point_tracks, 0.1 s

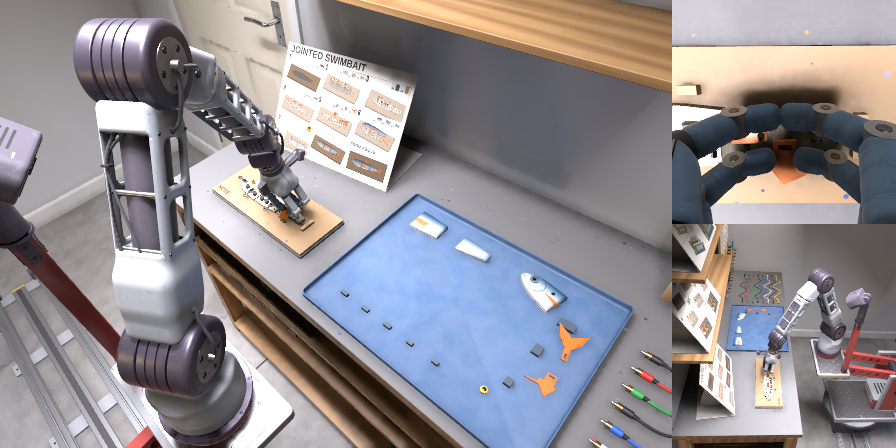R -111 -41 1124, 22 57 79, 72 45 -53, 0, tips 18 -8 130, 18 5 130, -18 14 131, -18 -14 131. Base. Camera 806, -9 -69 -72
0: (275.7, 175.3, 1.030)
1: (288.5, 204.9, 1.130)
2: (293.8, 208.3, 1.119)
3: (0.018, -0.008, 0.130)
4: (0.018, 0.005, 0.130)
5: (-0.018, 0.014, 0.131)
6: (-0.018, -0.014, 0.131)
base: (0.000, 0.000, 0.000)

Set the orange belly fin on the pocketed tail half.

0: (275.9, 176.3, 1.032)
1: (288.7, 205.7, 1.132)
2: (294.0, 209.1, 1.121)
3: (0.018, -0.007, 0.129)
4: (0.018, 0.002, 0.129)
5: (-0.018, 0.011, 0.129)
6: (-0.018, -0.011, 0.129)
